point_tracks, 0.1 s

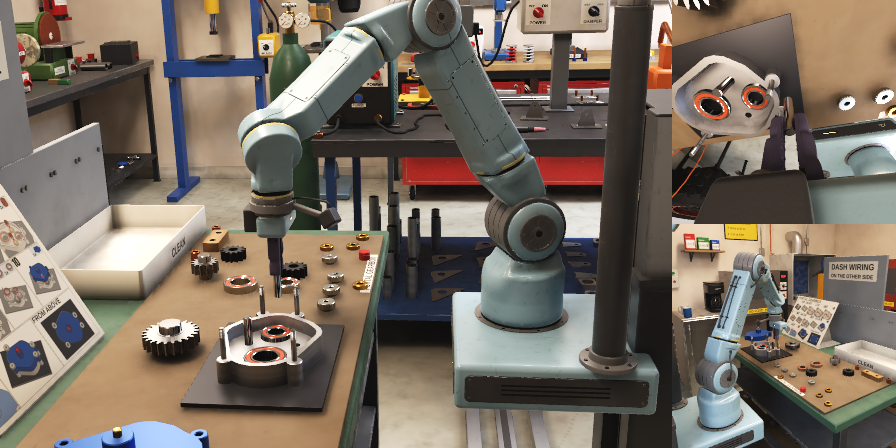R -93 65 1265, 2 95 30, 12 -30 95, 11. Base. Camera 563, -3 -95 -30
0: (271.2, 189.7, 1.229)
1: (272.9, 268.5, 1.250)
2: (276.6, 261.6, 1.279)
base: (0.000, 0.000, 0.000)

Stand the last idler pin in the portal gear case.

0: (280.2, 198.7, 1.180)
1: (282.6, 279.2, 1.206)
2: (285.0, 274.4, 1.225)
